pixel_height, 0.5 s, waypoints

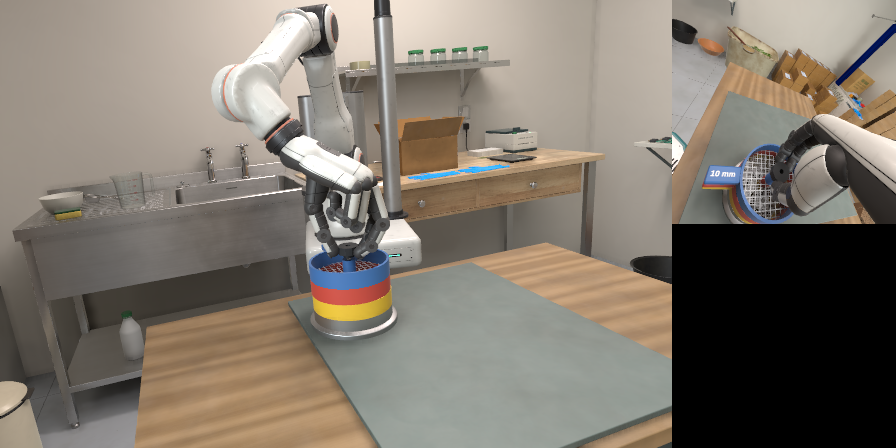R -2 234 754, -1 100 2, 99 1 -13, 26, tips 20 43 176, 33 92 178, 8 89 177, -15 61 80, -31 60 72. Base. Camera 379, -2 25 97, 100 8 0

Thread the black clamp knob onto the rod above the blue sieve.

R346245142498590500485t502509498i499496499m500495498r500501500l501499501 B500500500
